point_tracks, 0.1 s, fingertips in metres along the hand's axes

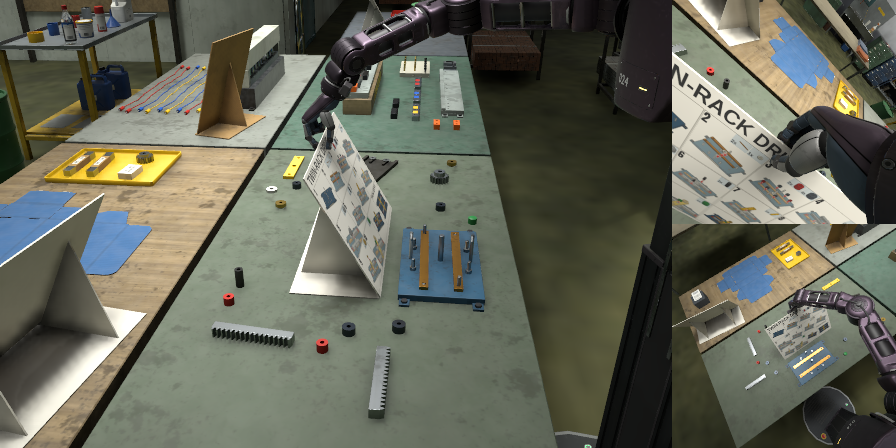R -28 -173 1382, 22 88 42, -96 13 23, 5, tips 12 29 104, 20 48 105, 5 45 106, -8 34 55, -18 33 50. Base. Camera 739, -2 -89 -46
0: (309.2, 92.1, 1.331)
1: (327.6, 143.8, 1.379)
2: (316.7, 145.6, 1.385)
3 thumb: (0.012, 0.029, 0.104)
4 index: (0.020, 0.048, 0.105)
5 middle: (0.005, 0.045, 0.106)
6 ring: (-0.008, 0.034, 0.055)
7 little: (-0.018, 0.033, 0.050)
base: (0.000, 0.000, 0.000)

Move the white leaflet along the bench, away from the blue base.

0: (309.1, 92.1, 1.331)
1: (326.5, 144.0, 1.379)
2: (317.8, 145.5, 1.384)
3 thumb: (0.012, 0.033, 0.104)
4 index: (0.020, 0.043, 0.105)
5 middle: (0.005, 0.041, 0.105)
base: (0.000, 0.000, -0.001)
